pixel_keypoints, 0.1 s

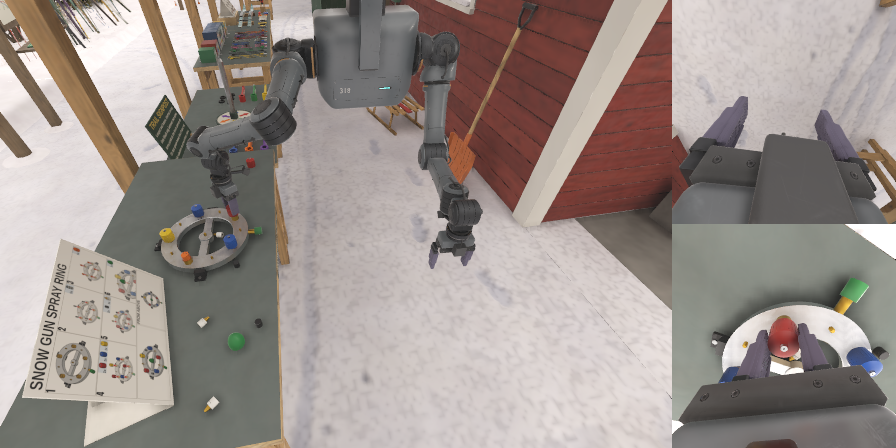R -387 -59 1172, 3 72 69, 70 48 -53, 38. L 355 120 999, 3 73 69, -100 8 -4, 94. Base. Camera 832, -3 -73 -69

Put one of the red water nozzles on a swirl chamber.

R388439505393474502400482507 L619515500
